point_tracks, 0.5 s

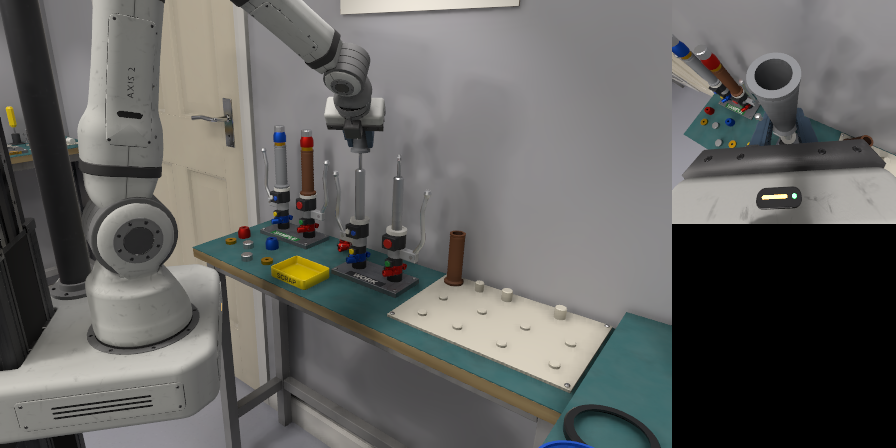R 52 -176 1044, 15 39 91, 98 7 -19, 31. Camera 499, 0 -94 -35
0: (352.9, 105.6, 0.935)
1: (347.7, 139.4, 1.049)
2: (371.4, 140.4, 1.039)

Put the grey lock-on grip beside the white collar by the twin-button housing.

0: (353.0, 132.6, 0.953)
1: (350.0, 163.1, 1.066)
2: (369.0, 164.0, 1.058)
